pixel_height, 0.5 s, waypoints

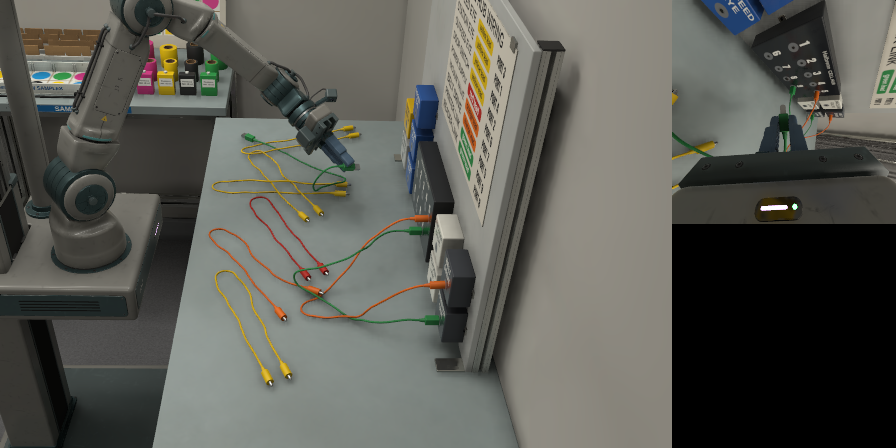R 57 821 1348, 67 50 -55, 28 -86 -43, 13. Base. Camera 968, 3 59 81, 100 -4 0

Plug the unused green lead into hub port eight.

R383202099467517475487 B500500500
